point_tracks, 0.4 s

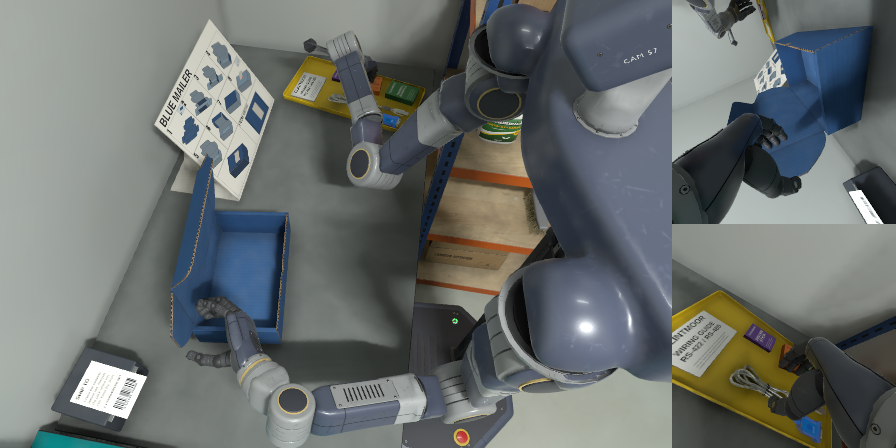R 48 -381 1282, -1 53 85, 39 -78 49, 48, tips 15 16 124, 21 78 126, 4 78 126, -13 79 121, -27 81 109. L -234 192 803, -94 2 35, -18 84 -52, 59, tips 15 -10 125, 21 -84 125, 4 -84 125, -13 -85 122, -27 -87 109. Base. Camera 1760, 1 -52 -85
0: (354.2, 49.7, 1.180)
1: (347.6, 94.0, 1.265)
2: (356.7, 78.6, 1.298)
3: (0.015, 0.016, 0.124)
4: (0.021, 0.078, 0.126)
5: (0.004, 0.078, 0.126)
6: (-0.013, 0.079, 0.121)
7: (-0.027, 0.081, 0.109)
10: (261.2, 337.9, 0.761)
11: (193.0, 355.7, 0.783)
12: (208.0, 311.9, 0.824)
13: (0.015, -0.010, 0.125)
14: (0.021, -0.084, 0.125)
15: (0.004, -0.084, 0.125)
16: (-0.013, -0.085, 0.122)
17: (-0.027, -0.087, 0.109)
base: (0.000, 0.000, 0.000)

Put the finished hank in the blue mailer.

0: (356.2, 57.1, 1.191)
1: (349.8, 100.4, 1.277)
2: (358.3, 84.7, 1.310)
5: (0.004, 0.078, 0.125)
10: (261.2, 337.8, 0.761)
11: (193.0, 355.6, 0.783)
12: (208.0, 311.9, 0.824)
16: (-0.012, -0.085, 0.121)
